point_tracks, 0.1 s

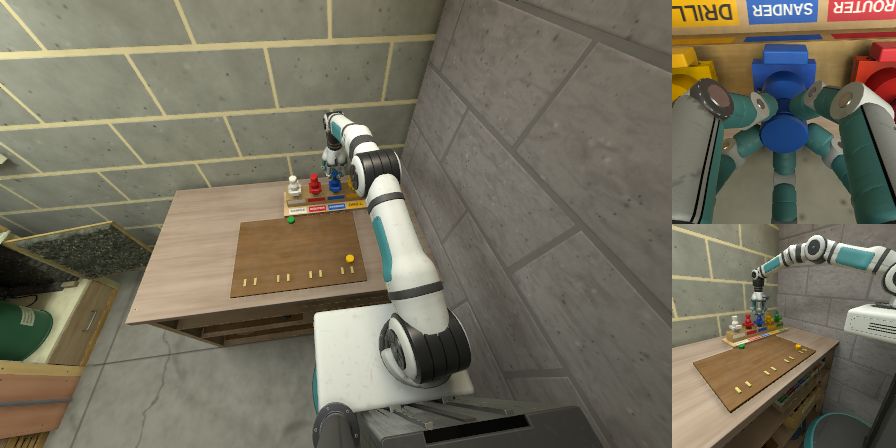R -5 -226 1021, 0 57 82, -67 -61 43, 26, tips 0 -21 145, 20 -7 145, 12 17 146, -12 18 145, -20 -7 145. Base. Head -7 54. Camera 876, 0 -58 -81
0: (333.8, 151.5, 0.923)
1: (337.4, 176.1, 1.011)
2: (330.6, 170.8, 1.031)
3: (0.000, -0.021, 0.145)
4: (0.020, -0.007, 0.145)
5: (0.012, 0.017, 0.146)
6: (-0.012, 0.018, 0.145)
7: (-0.020, -0.007, 0.145)
base: (0.000, 0.000, 0.000)
head: (-0.120, 0.948)

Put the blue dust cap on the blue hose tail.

0: (334.0, 152.3, 0.926)
1: (336.5, 175.9, 1.018)
2: (331.8, 172.3, 1.032)
3: (0.000, 0.002, 0.131)
4: (-0.011, 0.002, 0.123)
5: (-0.006, -0.011, 0.122)
6: (0.008, -0.009, 0.123)
7: (0.010, 0.005, 0.121)
